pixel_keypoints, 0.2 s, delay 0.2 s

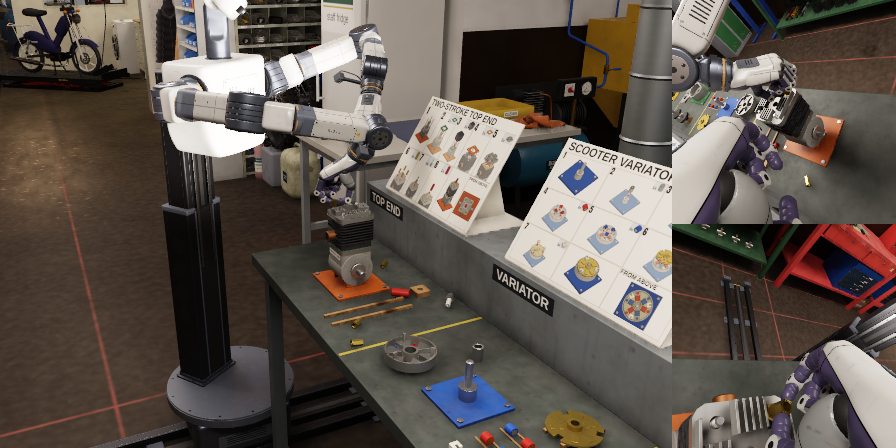R -5 -49 1693, 0 93 37, -98 -7 19, 4, tips 17 32 106, 18 58 108, 6 44 74, -10 40 66, -22 39 59. L 74 -233 1873, 1 93 37, 23 -36 91, 15, tips 17 -26 106, 17 -68 107, 6 -43 74, -10 -40 66, -22 -40 59. Base. Camera 787, -1 -93 -36

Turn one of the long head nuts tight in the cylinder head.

R497404499501472498495470499t501510496i502491495m500500495r500500495l501501497 L525315499t500500500i500500500m500500500r500500500l500500500 B500500500
